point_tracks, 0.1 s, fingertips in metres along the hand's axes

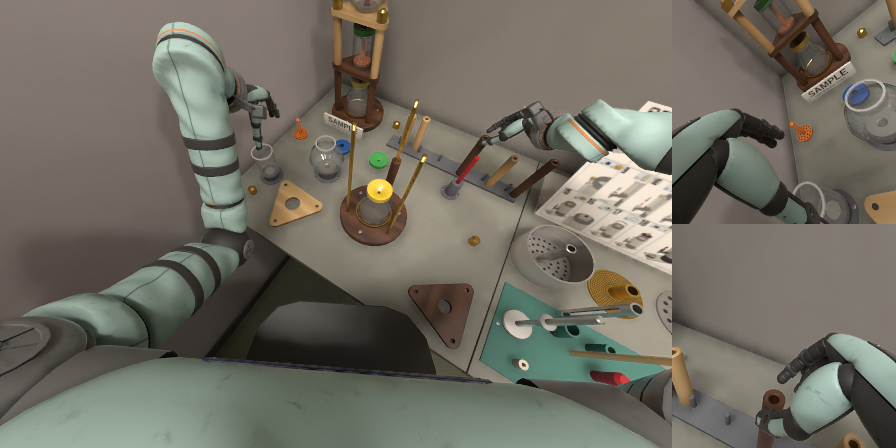R 362 -209 530, -47 7 88, 55 -75 36, 20, tips 12 17 104, 13 62 105, 6 36 62. L -151 -209 490, 1 43 90, -23 88 -42, 81, tips 13 10 103, 18 -89 104, 3 -90 105. Base. Head 4 55. Camera 1321, -1 -43 -90
0: (555.3, 107.7, 0.425)
1: (485.2, 139.7, 0.523)
2: (490.3, 129.5, 0.537)
3 thumb: (0.012, 0.017, 0.104)
4 index: (0.013, 0.062, 0.105)
5 middle: (0.006, 0.036, 0.062)
10: (245.8, 70.0, 0.382)
11: (257.3, 144.4, 0.469)
12: (273.9, 112.2, 0.511)
13 thumb: (0.013, 0.010, 0.103)
14 index: (0.018, -0.089, 0.104)
15 middle: (0.003, -0.090, 0.105)
base: (0.000, 0.000, 0.000)
head: (0.066, 0.966)

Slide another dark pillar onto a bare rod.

0: (546.6, 116.7, 0.443)
1: (480.3, 146.0, 0.541)
2: (485.4, 135.9, 0.555)
4 index: (0.013, 0.063, 0.105)
10: (245.7, 70.0, 0.382)
11: (257.3, 144.4, 0.469)
12: (273.9, 112.2, 0.511)
